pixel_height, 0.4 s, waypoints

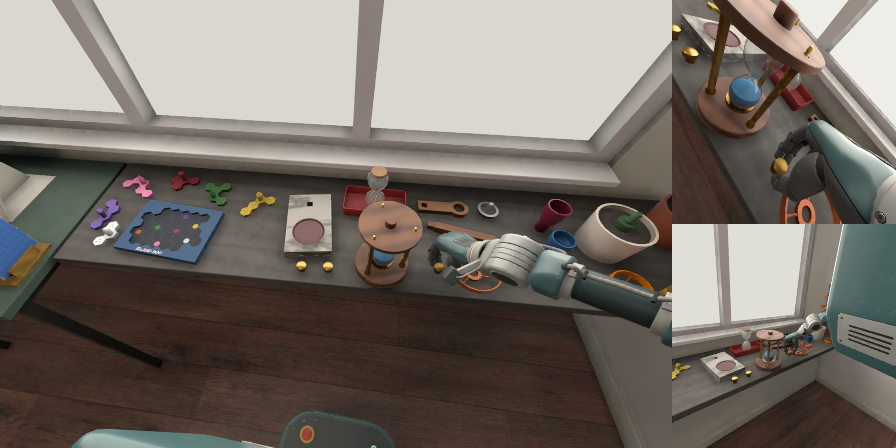R 249 619 338, -1 100 1, -33 -1 94, 19, tips 15 27 125, 24 61 126, 6 60 125, -10 40 61, -21 40 55. Base. Camera 664, 0 80 60, 100 0 0

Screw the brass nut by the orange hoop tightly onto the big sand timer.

R448246132500493500485t502513497i499494498m500495498r500501496l500501497 B500500500
